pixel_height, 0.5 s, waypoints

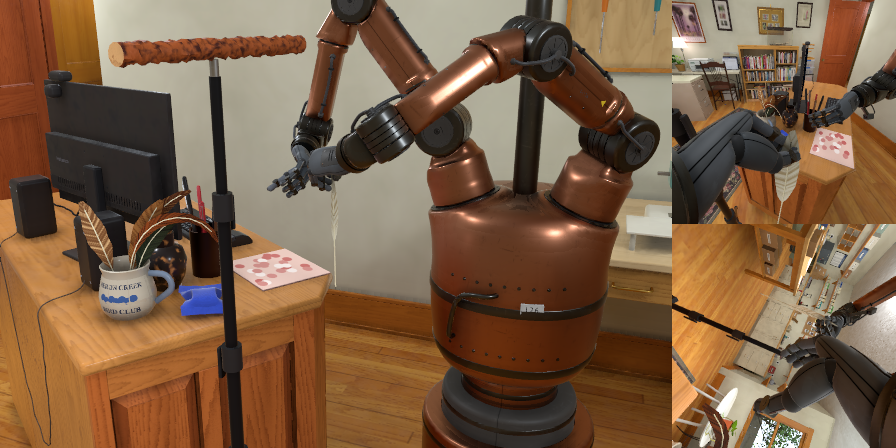R -119 339 1340, -70 51 -49, 53 -9 -85, 66, tips 12 0 104, 18 79 105, 3 78 105, -11 79 102. L -12 271 1165, 9 64 77, 99 5 -16, 0, tips 13 -31 105, 18 -42 105, 4 -42 105, -11 -41 102. Camera 598, 0 30 96, 100 1 0

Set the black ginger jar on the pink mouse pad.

R231182256499566487501t500500500i500500500m500500500r500500500 L330175327t501484494i499506497m500504498r500501500
